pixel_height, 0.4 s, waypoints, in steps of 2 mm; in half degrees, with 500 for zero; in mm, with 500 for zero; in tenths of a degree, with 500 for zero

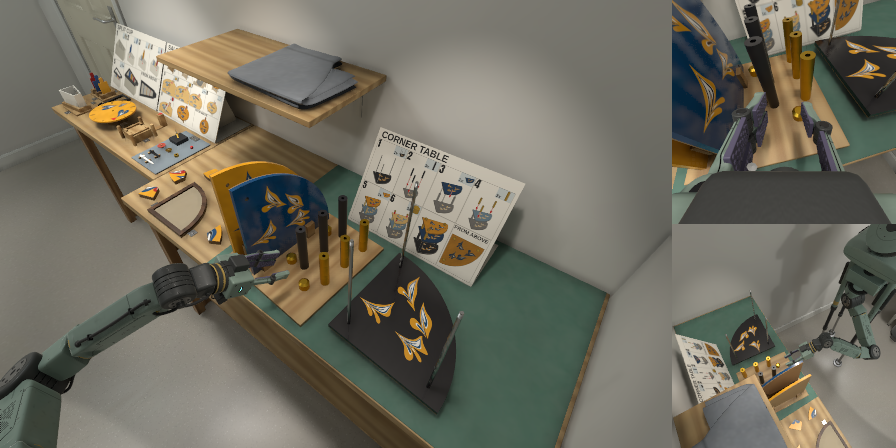R -149 699 545, 67 48 56, 58 13 -80, 44. Base. Camera 1604, 0 71 70, 100 0 0

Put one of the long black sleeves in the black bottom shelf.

R282248460483476498500 B500499500
